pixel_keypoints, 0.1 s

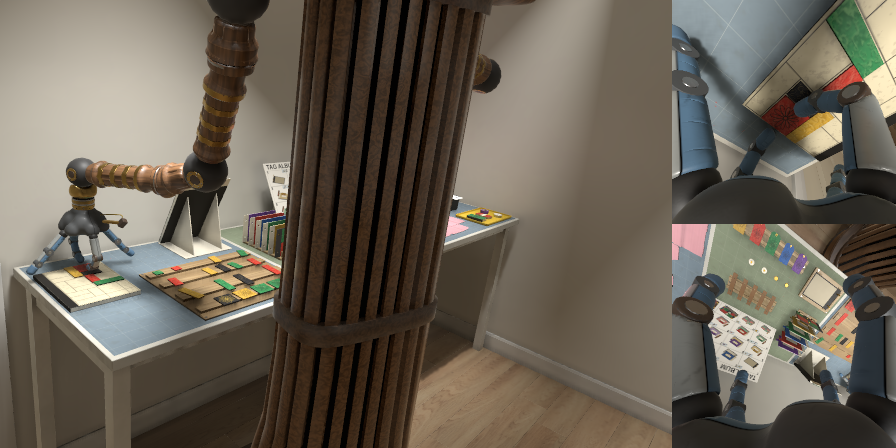R 50 -320 1811, -11 95 29, -82 8 -56, 195, tips 0 -110 179, 109 0 179, 0 109 179, -109 0 179. L -742 123 1525, -11 95 30, 74 28 -61, 45, tips 0 32 164, 140 0 163, 0 -33 163, -146 0 158. Base. Camera 1470, 11 -95 -29

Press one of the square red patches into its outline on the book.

R517311500537364500488362500 L249502499256566498245553501t500501499i505500496m500500499r501500501 B500500500
